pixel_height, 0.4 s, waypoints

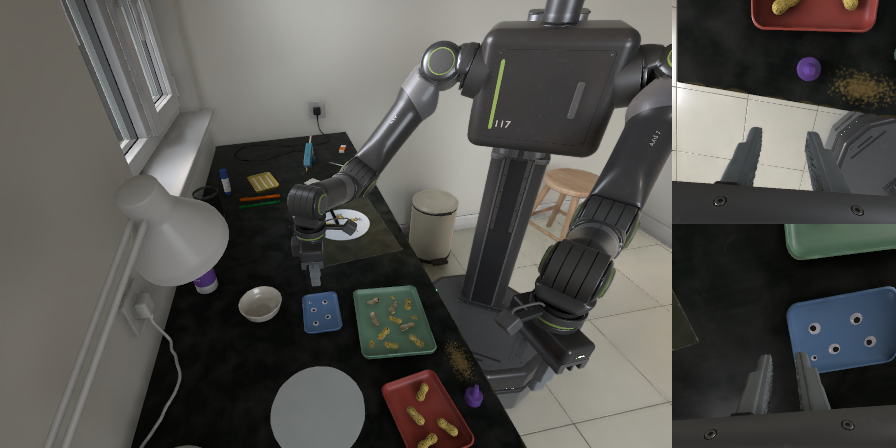R -77 575 610, 0 100 0, 4 0 -100, 20. L 282 529 327, -6 100 -4, -25 2 97, 39. Camera 632, -3 57 82, 100 5 0

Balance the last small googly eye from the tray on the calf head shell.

R311289047500500500500 L525368103
